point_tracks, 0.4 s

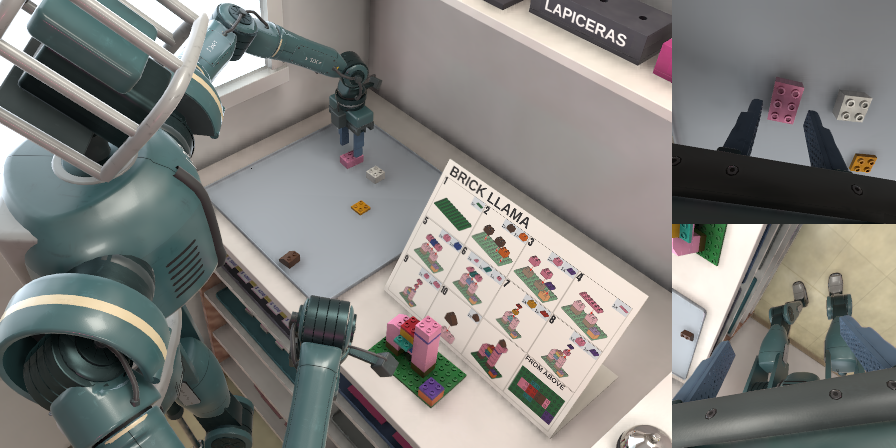R -22 223 1055, -5 49 87, -8 87 -49, 110. L 36 -184 1682, 2 70 71, 57 58 -58, 44. Base. Camera 1120, -1 -71 -71
0: (322.7, 347.3, 0.950)
1: (323.6, 333.5, 1.087)
2: (315.7, 419.6, 1.023)
10: (350.0, 102.5, 1.596)
11: (358.3, 151.7, 1.663)
12: (342.3, 137.6, 1.701)
base: (0.000, 0.000, 0.000)

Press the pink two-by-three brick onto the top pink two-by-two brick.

10: (350.6, 112.8, 1.616)
11: (358.7, 161.0, 1.683)
12: (342.9, 146.9, 1.721)
